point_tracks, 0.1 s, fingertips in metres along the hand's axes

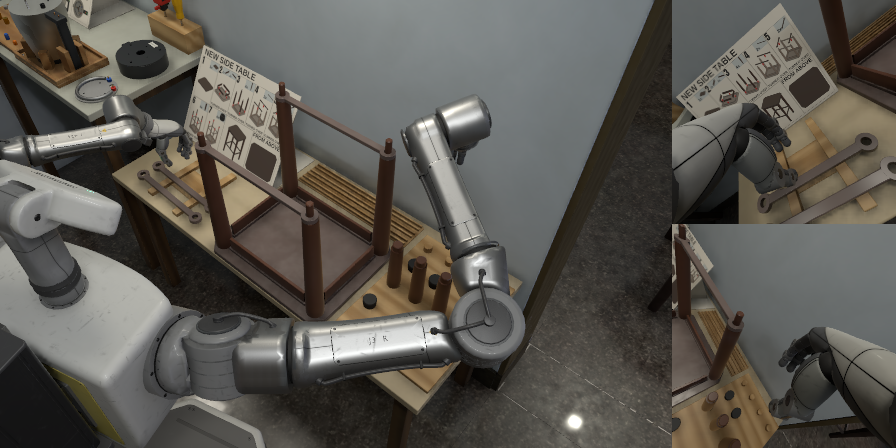R 224 -112 1180, 0 68 74, 24 -72 66, 52, tips 13 16 134, 25 85 135, 7 85 135, -11 85 132. L -453 -188 1643, 1 68 74, -69 54 -49, 36, tips 14 -25 134, 25 -77 136, 7 -77 135, -12 -77 131. Base. Camera 1218, 0 -67 -74
0: (453.0, 121.0, 1.091)
1: (442.3, 180.0, 1.156)
2: (446.4, 156.9, 1.204)
3 thumb: (0.013, 0.016, 0.134)
4 index: (0.025, 0.085, 0.135)
5 middle: (0.007, 0.085, 0.135)
6 ring: (-0.011, 0.085, 0.132)
10: (167.0, 123.1, 1.554)
11: (168.2, 161.7, 1.629)
12: (184.2, 152.4, 1.656)
13 thumb: (0.014, -0.025, 0.134)
14 index: (0.025, -0.077, 0.136)
15 middle: (0.007, -0.077, 0.135)
16 ring: (-0.012, -0.077, 0.131)
base: (0.000, 0.000, 0.000)

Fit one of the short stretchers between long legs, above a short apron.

0: (453.0, 121.1, 1.091)
1: (442.4, 180.1, 1.156)
2: (446.4, 157.0, 1.204)
4 index: (0.025, 0.084, 0.135)
5 middle: (0.006, 0.086, 0.135)
6 ring: (-0.011, 0.085, 0.131)
10: (169.9, 136.9, 1.592)
11: (171.1, 173.9, 1.667)
12: (186.8, 164.4, 1.694)
14 index: (0.025, -0.076, 0.135)
